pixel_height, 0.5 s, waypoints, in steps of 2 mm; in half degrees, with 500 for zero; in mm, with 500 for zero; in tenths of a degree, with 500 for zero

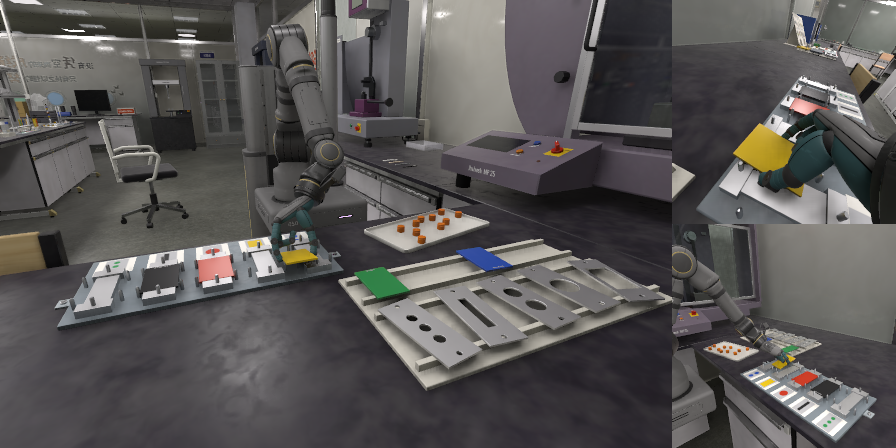R -79 280 598, 20 85 -49, -94 2 -35, 35, tips 13 6 104, 13 70 105, 6 36 60. Base. Camera 1112, 0 35 94, 100 1 0

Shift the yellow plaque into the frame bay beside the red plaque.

R271239430517498508485t501515499i501486498m500500496 B500500500
